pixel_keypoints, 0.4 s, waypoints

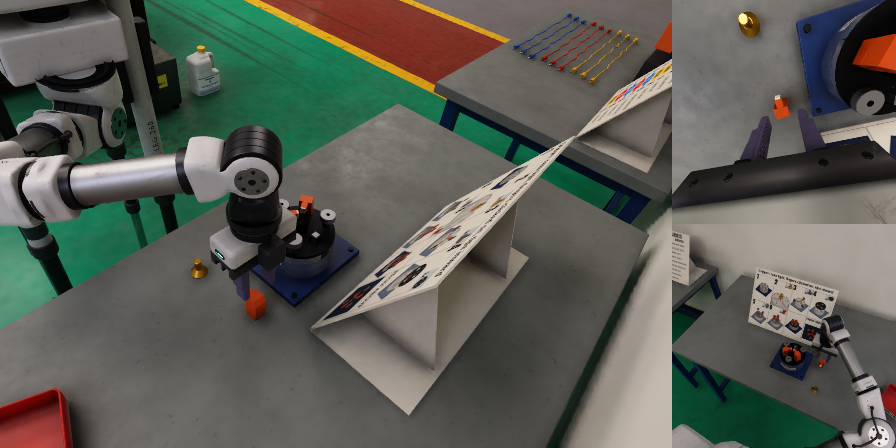R -119 87 661, -11 70 70, 67 -47 57, 38. Base. Camera 1467, 12 -70 -71

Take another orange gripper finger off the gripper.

R443414512422515519459502501 B500500500
